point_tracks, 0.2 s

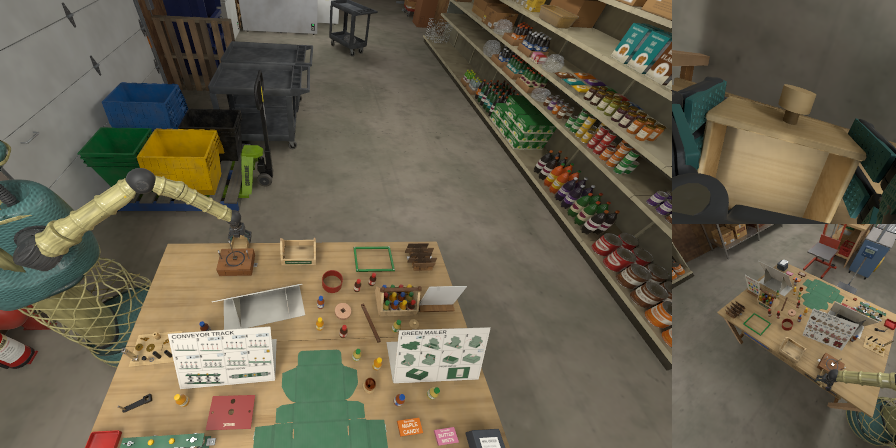R -604 96 1854, -7 57 82, 100 -1 10, 98. Base. Camera 1518, 6 -66 -75
0: (236.3, 227.6, 1.756)
1: (230.7, 238.3, 1.848)
2: (249.6, 238.0, 1.859)
base: (0.000, 0.000, 0.000)

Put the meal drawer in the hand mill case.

0: (235.6, 231.2, 1.738)
1: (231.0, 241.9, 1.831)
2: (248.1, 241.7, 1.840)
